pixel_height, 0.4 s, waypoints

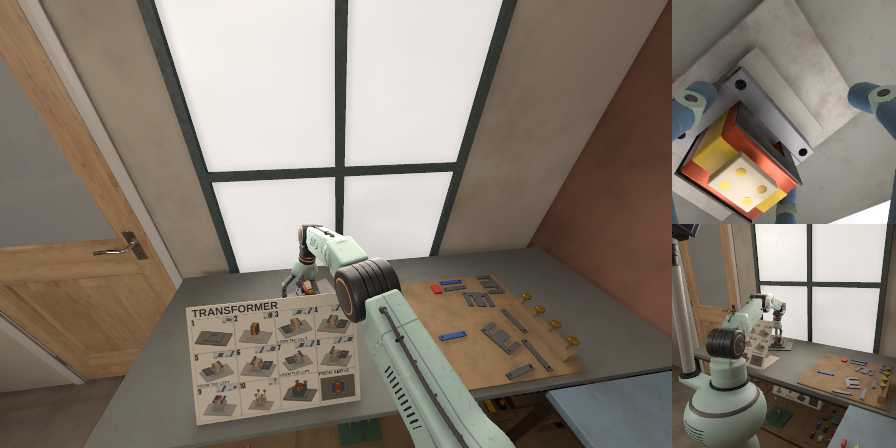R -131 668 572, -20 97 -13, -79 -8 61, 106, tips 0 -62 147, 51 30 147, -52 33 147. Base. Camera 734, 0 53 84, 100 0 0

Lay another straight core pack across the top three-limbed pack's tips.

R300292068500500500503i502501500m497499500 B500500500
